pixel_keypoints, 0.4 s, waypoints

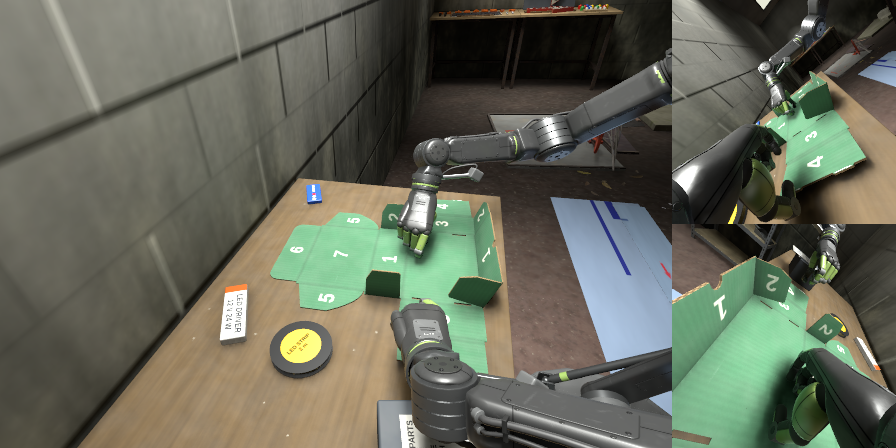R 200 62 880, 6 81 59, -39 56 -73, 21, tips 16 21 106, 17 70 105, 6 44 73, -10 40 64, -21 39 58. L 138 193 602, 3 54 84, -6 84 -53, 24, tips 17 -20 105, 16 -75 108, 6 -44 74, -10 -40 66, -21 -39 59. Base. Camera 1356, -6 -82 -56

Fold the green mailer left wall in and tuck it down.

R589482508588536510583555504t501499502i499504503m500500500r500500500l500500500 L595662530584725512582680520t500502501i500500500m500500500r500500500l500500500 B500500500
